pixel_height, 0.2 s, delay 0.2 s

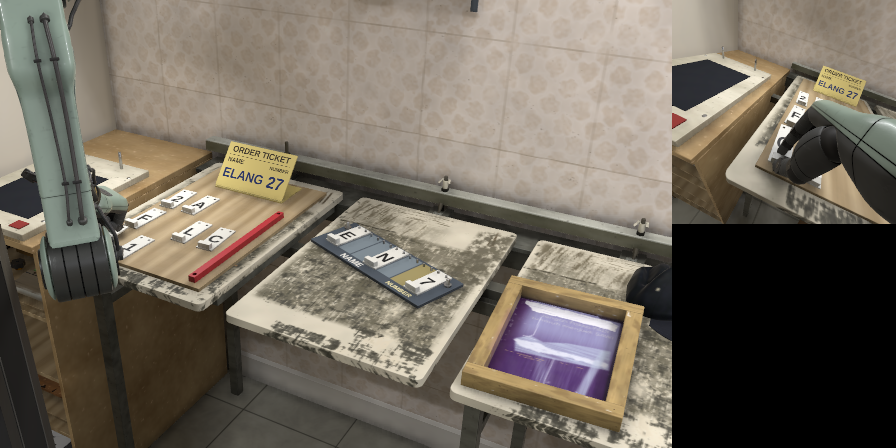R -510 755 1391, -29 94 20, 45 -5 89, 0, tips 19 42 149, 22 69 151, 8 52 81, -13 48 72. Base. Camera 800, 1 46 89, 100 -1 0

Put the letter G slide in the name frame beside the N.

R092229058500500500500t501504499i501495498m500501499r500502500 B500500500
